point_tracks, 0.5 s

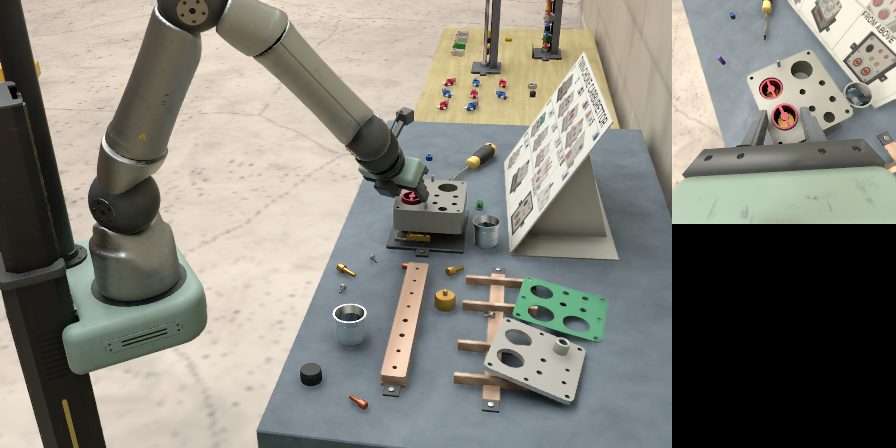R 140 -60 1491, 40 37 84, 84 23 -50, 46. Base. Camera 746, -4 -88 -47
0: (387.4, 163.4, 1.390)
1: (393.9, 187.5, 1.507)
2: (425.0, 194.8, 1.474)
base: (0.000, 0.000, 0.000)

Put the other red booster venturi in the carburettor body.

0: (398.3, 141.2, 1.404)
1: (394.8, 184.0, 1.506)
2: (426.0, 191.4, 1.473)
